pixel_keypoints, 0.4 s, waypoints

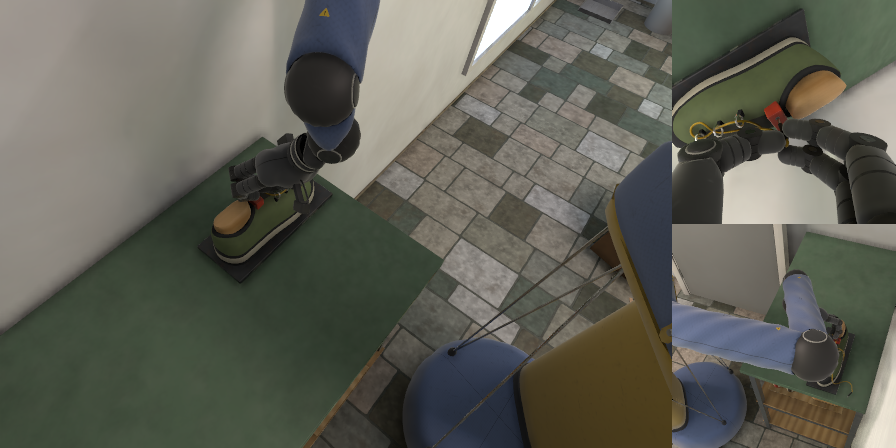R -156 -68 799, -58 22 78, -79 8 -61, 0, tips 0 -10 159, 15 8 161, -15 4 159. Base. Camera 792, 5 -54 -84

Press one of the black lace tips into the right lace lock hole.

R449418503425447505413448500t500502499i500497498m500500500 B500500500
